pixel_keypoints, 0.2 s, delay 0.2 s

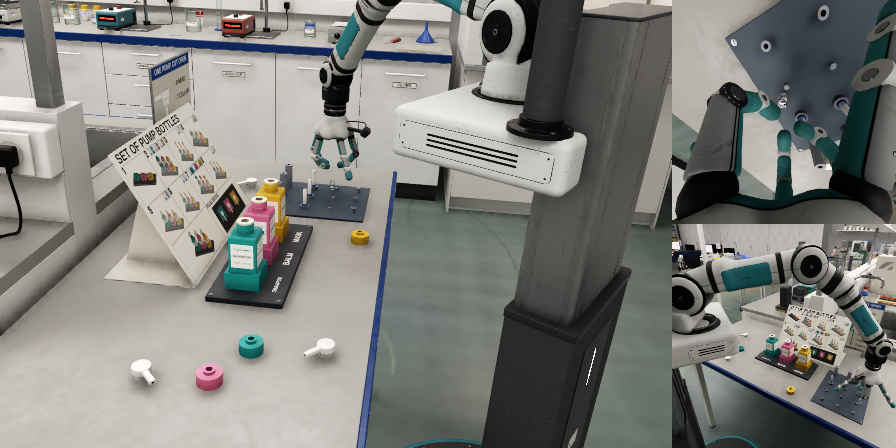R -10 -156 1702, -4 91 41, -100 -2 -7, 24, tips 0 -20 133, 113 -37 129, 12 16 133, -12 17 132, -112 -36 130. Base. Camera 633, 4 -91 -42

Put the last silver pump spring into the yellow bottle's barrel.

R497355503502418504490418504t500500500i501500499m500499500r500499500l498499498 B500500500
